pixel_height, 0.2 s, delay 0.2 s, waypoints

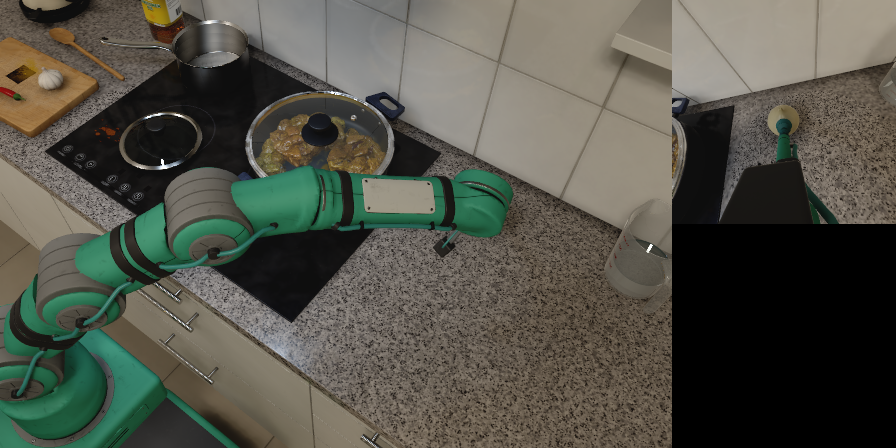R 298 919 738, 30 75 59, 82 12 -56, 0. Camera 974, 0 80 60, 100 0 0

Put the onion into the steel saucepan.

R475172122499500501500
